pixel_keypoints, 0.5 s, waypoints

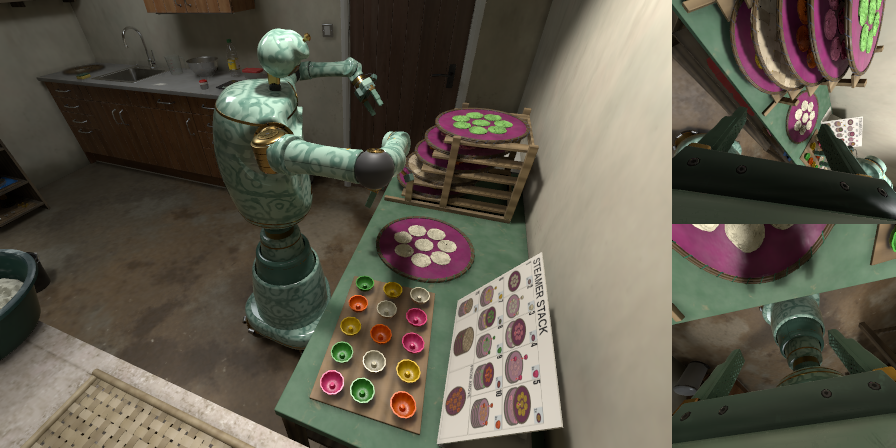R 133 -104 1132, -25 67 69, -35 60 -71, 110. L 182 -522 1443, 54 84 2, 19 -10 -98, 92. Base. Camera 837, -4 -78 -62

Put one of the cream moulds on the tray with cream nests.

R548484438548507442530541446 L540322543562332534558350498 B500500500
